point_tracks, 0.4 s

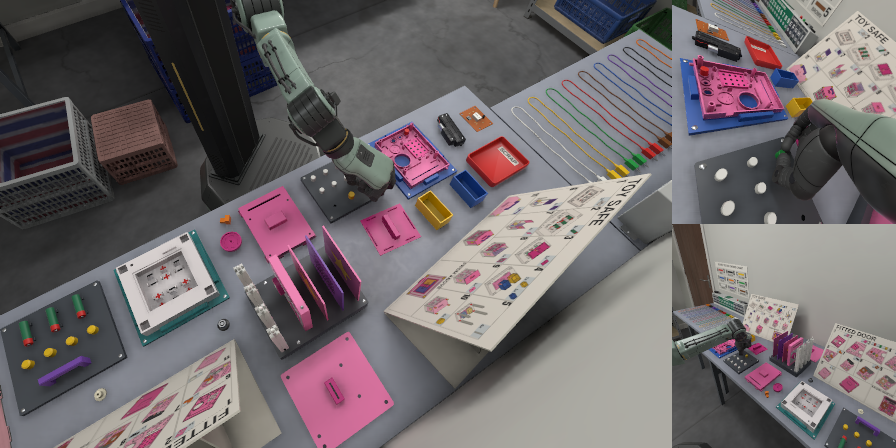R 75 -83 882, -1 45 89, 95 28 -13, 0, tips 22 41 129, 25 66 131, 8 53 79, -13 50 70. Base. Camera 770, 1 -45 -89
0: (372.3, 156.5, 0.775)
1: (363.1, 186.4, 0.883)
2: (371.3, 188.6, 0.881)
3: (0.022, 0.041, 0.129)
4: (0.025, 0.066, 0.131)
5: (0.008, 0.053, 0.079)
6: (-0.013, 0.050, 0.070)
base: (0.000, 0.000, 0.000)

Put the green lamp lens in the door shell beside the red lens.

0: (381.0, 136.0, 0.756)
1: (370.5, 169.1, 0.865)
2: (378.9, 171.4, 0.862)
3: (0.023, 0.048, 0.126)
4: (0.026, 0.060, 0.128)
5: (0.008, 0.054, 0.077)
6: (-0.013, 0.052, 0.068)
